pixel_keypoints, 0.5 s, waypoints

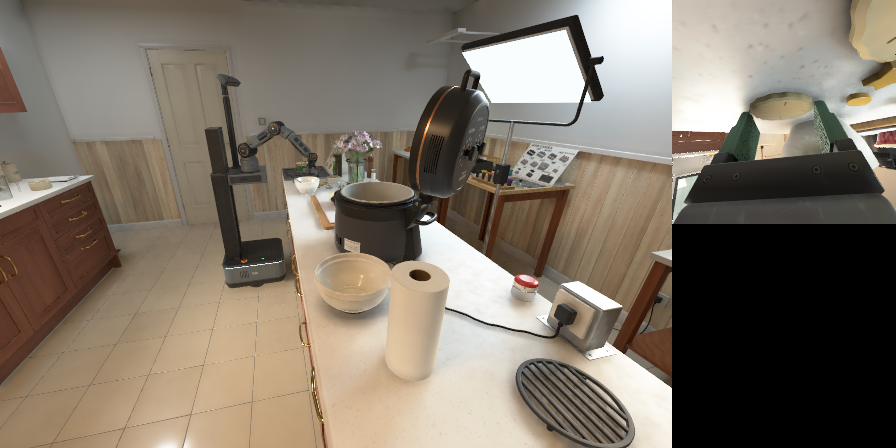R -201 -291 2002, -16 97 -16, 95 11 -30, 68. Base. Camera 545, -1 -92 -40

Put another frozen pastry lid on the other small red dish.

R474415500465437502478439499 B500500500
